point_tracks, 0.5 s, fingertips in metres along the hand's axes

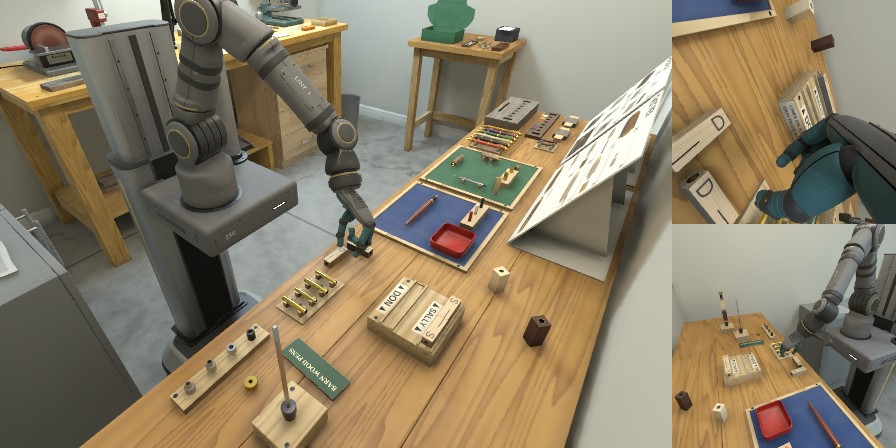R 26 46 761, -34 88 33, 74 46 -48, 16, tips 13 19 104, 13 60 105, 5 36 62. Base. Camera 552, -1 -80 -60
0: (369.6, 191.8, 0.721)
1: (340.9, 241.7, 0.770)
2: (354.8, 250.7, 0.752)
3 thumb: (0.013, 0.019, 0.104)
4 index: (0.013, 0.060, 0.105)
5 middle: (0.005, 0.036, 0.062)
base: (0.000, 0.000, 0.000)

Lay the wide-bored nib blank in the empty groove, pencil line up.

0: (359.5, 189.0, 0.780)
1: (330.9, 238.5, 0.805)
2: (344.0, 245.8, 0.786)
5 middle: (0.005, 0.037, 0.062)
